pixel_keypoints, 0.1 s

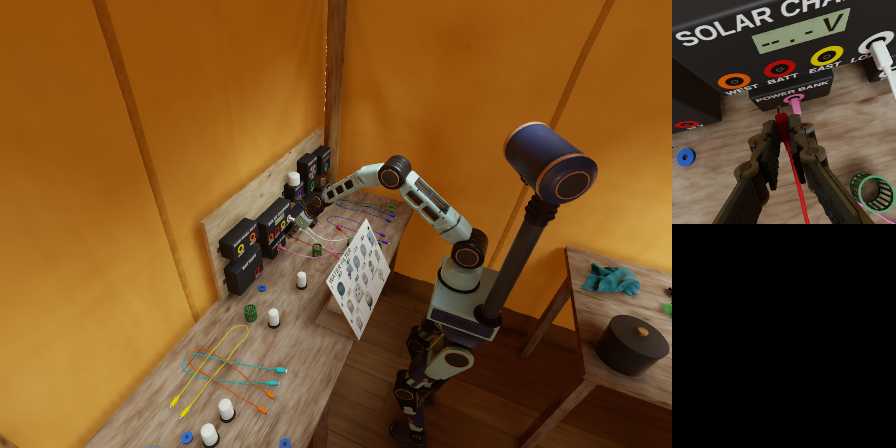R -205 45 1575, -54 50 67, 40 -56 73, 12. Base. Camera 1184, 5 -79 -61

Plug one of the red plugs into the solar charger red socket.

R466493501452514504455511498 B500500500
